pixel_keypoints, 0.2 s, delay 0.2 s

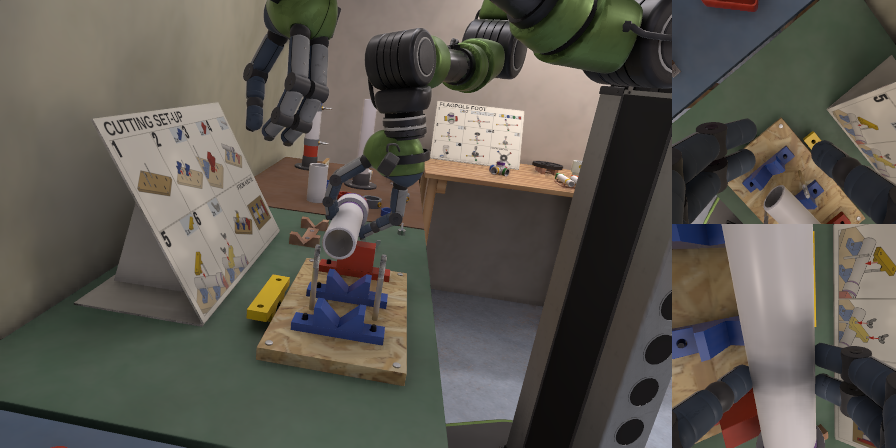R 20 -7 713, -55 76 33, -82 -57 -5, 37, tips 0 -28 145, 12 26 146, -12 26 146. L -70 -106 493, -31 93 18, -59 -34 73, 37, tips 0 27 145, 12 -27 147, -12 -27 147. Base. Camera 1135, 11 -95 -31

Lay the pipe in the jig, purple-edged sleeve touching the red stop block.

R567421454529534455505509456t500521493i500484496m500483495 L466170499418339502447355496t500500500i500500500m500500500 B500500500
